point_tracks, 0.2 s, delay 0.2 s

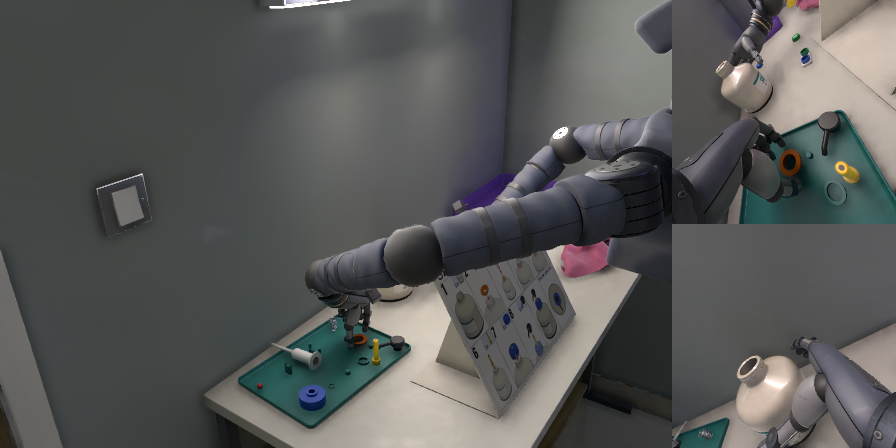R 161 88 1509, -80 56 -20, -44 -33 83, 96, tips 15 -30 113, 21 123 113, 4 123 114, -13 124 110, -29 119 91. L 49 248 1313, 6 92 40, -48 37 -79, 35, tips 15 -12 125, 15 -81 125, 6 -43 74, -10 -40 66, -22 -39 60. Base. Camera 775, -6 -92 -40
0: (433.6, 231.1, 1.534)
1: (410.1, 266.3, 1.461)
2: (386.1, 249.0, 1.558)
3: (0.015, -0.030, 0.113)
4: (0.021, 0.123, 0.113)
5: (0.004, 0.123, 0.114)
6: (-0.013, 0.124, 0.110)
7: (-0.029, 0.119, 0.091)
10: (354.7, 287.1, 1.265)
11: (351.4, 340.5, 1.291)
12: (362.5, 327.7, 1.334)
13: (0.015, -0.012, 0.125)
14: (0.015, -0.081, 0.125)
15: (0.006, -0.043, 0.074)
16: (-0.010, -0.040, 0.066)
17: (-0.022, -0.039, 0.060)
base: (0.000, 0.000, 0.000)

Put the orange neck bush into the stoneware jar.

0: (433.4, 231.2, 1.534)
1: (410.0, 266.4, 1.461)
2: (385.9, 249.1, 1.558)
5: (0.004, 0.124, 0.114)
6: (-0.013, 0.125, 0.110)
7: (-0.029, 0.120, 0.089)
10: (354.9, 288.9, 1.267)
11: (352.1, 341.5, 1.295)
12: (362.2, 329.9, 1.334)
13: (0.015, -0.018, 0.124)
14: (0.015, -0.077, 0.125)
15: (0.006, -0.043, 0.075)
16: (-0.010, -0.041, 0.066)
17: (-0.021, -0.039, 0.060)
